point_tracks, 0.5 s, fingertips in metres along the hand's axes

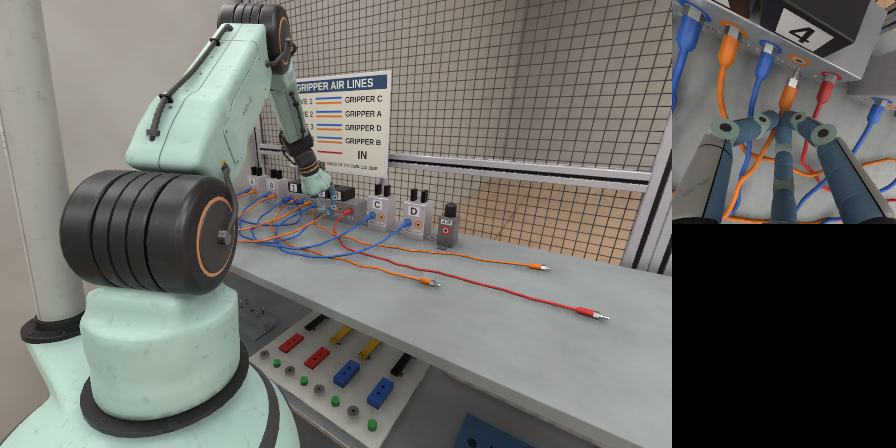R -24 -41 1005, 33 76 56, 71 19 -68, 1, tips 0 -15 147, 7 1 149, -3 1 148. Base. Camera 366, -2 -94 -34
0: (313.4, 178.7, 0.938)
1: (325.2, 209.7, 1.012)
2: (329.7, 210.8, 0.998)
3 thumb: (0.000, -0.015, 0.147)
4 index: (0.007, 0.001, 0.149)
5 middle: (-0.003, 0.001, 0.148)
base: (0.000, 0.000, 0.000)

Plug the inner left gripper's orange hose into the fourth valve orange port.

0: (313.8, 179.3, 0.941)
1: (324.6, 209.8, 1.018)
2: (331.0, 211.3, 0.999)
3 thumb: (0.000, 0.000, 0.140)
4 index: (-0.017, -0.009, 0.133)
5 middle: (0.016, -0.009, 0.134)
